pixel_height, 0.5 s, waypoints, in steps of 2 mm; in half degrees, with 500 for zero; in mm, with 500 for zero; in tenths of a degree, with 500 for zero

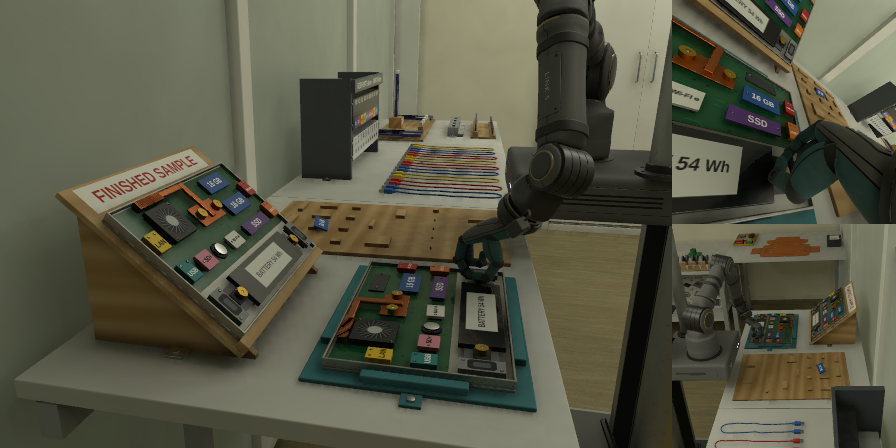R 212 341 793, 0 100 0, -66 0 75, 0, tips 19 37 87, 15 47 91, 5 37 56. Base. Camera 1124, 0 30 95, 100 1 0

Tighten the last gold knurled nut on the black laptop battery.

R476281391500500500503t493490506i499502500m500500505 B500500500
